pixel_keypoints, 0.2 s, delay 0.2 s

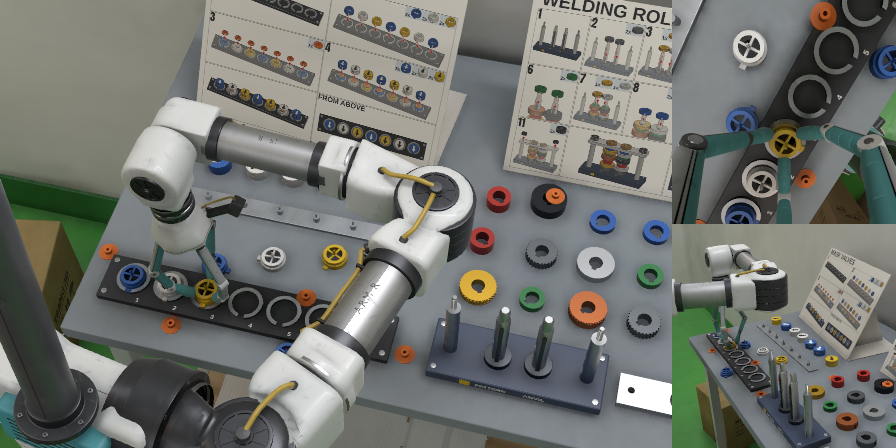R -194 93 1673, 12 57 81, -28 81 -52, 31, tips 0 -20 199, 19 12 200, -19 11 199. Base. Camera 1468, -4 -56 -83

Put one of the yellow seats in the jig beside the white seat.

R352526501374577499363606504t500502499i492498498m508498498 B500500500
